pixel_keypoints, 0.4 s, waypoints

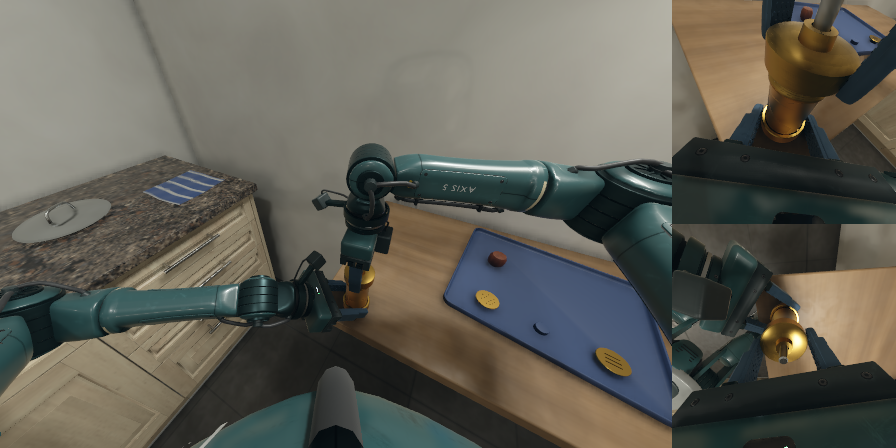R 45 93 433, -1 78 62, 33 -58 74, 59. L 40 164 488, 81 20 56, 36 59 -72, 57. Base. Camera 454, 0 -78 -63

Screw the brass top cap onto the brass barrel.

R527504513517595521526556503 L469610499524631506511593492 B500500500
